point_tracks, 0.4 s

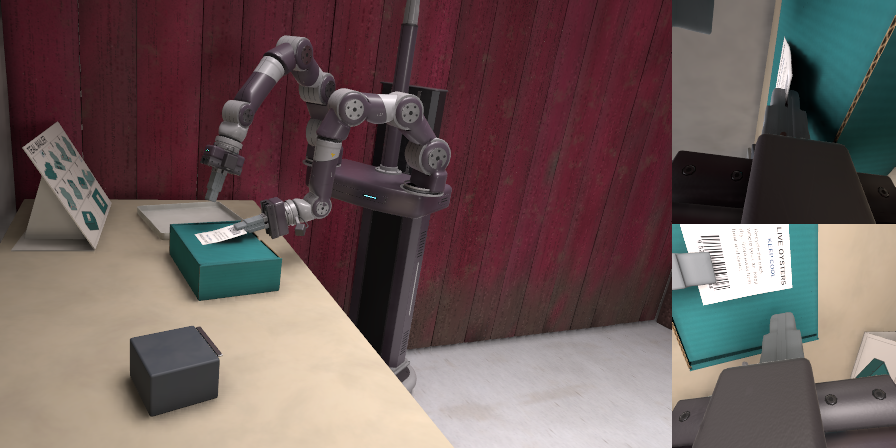R -318 -70 1331, -30 95 -4, -72 -25 -65, 0. L -247 11 1338, -87 29 -39, 11 90 41, 0. Base. Camera 551, 11 -95 -30
0: (224.9, 151.0, 1.336)
1: (213.8, 196.6, 1.338)
2: (207.0, 194.4, 1.325)
10: (281.6, 214.2, 1.385)
11: (239.6, 231.0, 1.342)
12: (238.1, 223.9, 1.333)
base: (0.000, 0.000, 0.000)

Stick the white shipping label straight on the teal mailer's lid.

0: (220.7, 175.6, 1.280)
1: (206.3, 222.5, 1.279)
2: (198.9, 219.8, 1.267)
10: (281.7, 215.5, 1.386)
11: (239.8, 232.4, 1.343)
12: (238.2, 225.0, 1.334)
